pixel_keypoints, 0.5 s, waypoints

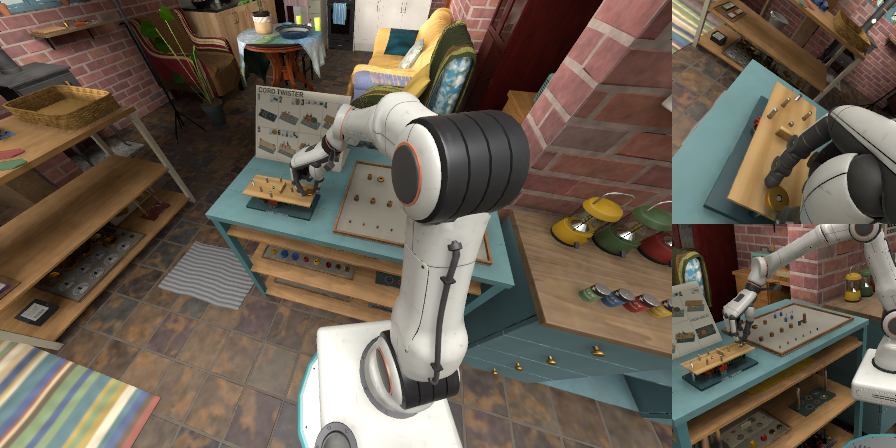R -94 -121 801, 0 62 79, -93 -29 23, 2, tips 6 50 176, 37 85 179, 10 63 99, -14 59 88, -31 57 79. Base. Head -6 51. Camera 645, 0 -62 -78

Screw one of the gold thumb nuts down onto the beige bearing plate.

R469407499477451498469446501t501493500i499506500m500500499r500500500l501500499 E500500
